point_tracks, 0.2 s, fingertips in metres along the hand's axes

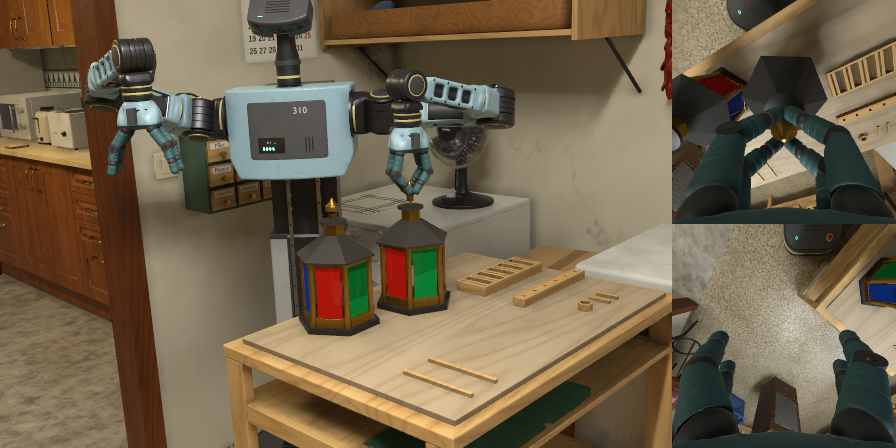R -384 -115 1577, 6 97 24, 99 -2 -13, 112, tips 19 -66 131, 19 66 131, -19 66 131, -19 -66 131. L 161 -80 1710, 5 97 24, 95 -12 28, 0, tips 19 7 130, 19 -7 130, -19 -8 130, -19 7 131. Base. Camera 616, -6 -97 -24
0: (137.9, 106.2, 1.549)
1: (113.6, 167.1, 1.586)
2: (176.3, 164.9, 1.569)
3 thumb: (0.019, -0.066, 0.131)
4 index: (0.019, 0.066, 0.131)
5 middle: (-0.019, 0.066, 0.131)
6 ring: (-0.019, -0.066, 0.131)
10: (407.0, 131.4, 1.681)
11: (413.0, 185.7, 1.713)
12: (404.5, 186.7, 1.707)
13 thumb: (0.019, 0.007, 0.130)
14 index: (0.019, -0.007, 0.130)
15 middle: (-0.019, -0.008, 0.130)
16 ring: (-0.019, 0.007, 0.131)
base: (0.000, 0.000, 0.000)

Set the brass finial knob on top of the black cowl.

0: (137.9, 106.3, 1.549)
1: (113.5, 167.1, 1.586)
2: (176.2, 165.0, 1.569)
10: (407.2, 133.8, 1.682)
11: (413.2, 188.0, 1.714)
12: (404.7, 189.0, 1.708)
13 thumb: (0.019, 0.002, 0.127)
14 index: (0.019, 0.005, 0.125)
15 middle: (-0.019, 0.004, 0.124)
16 ring: (-0.019, -0.006, 0.124)
